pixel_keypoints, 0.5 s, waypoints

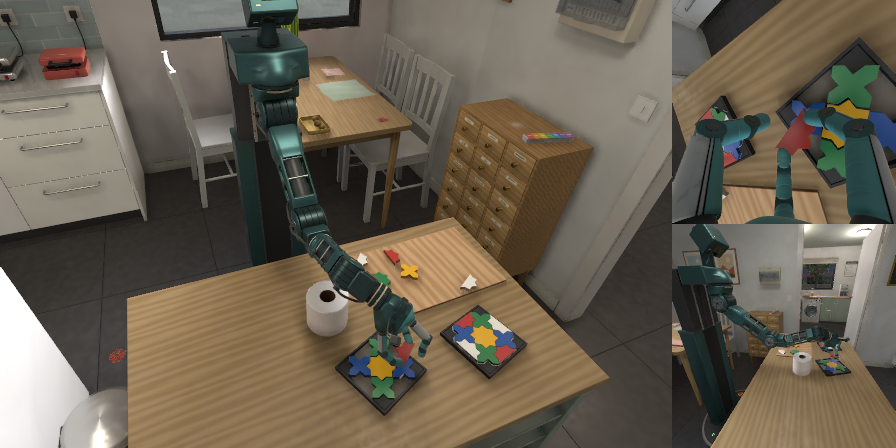R 173 296 953, 41 83 38, -77 9 64, 49, tips 0 -27 150, 31 18 152, -31 18 152. Base. Camera 908, 3 -77 -64

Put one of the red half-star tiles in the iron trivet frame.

R556662473580734462562723462t500500499i490495497m510494497 B500500500
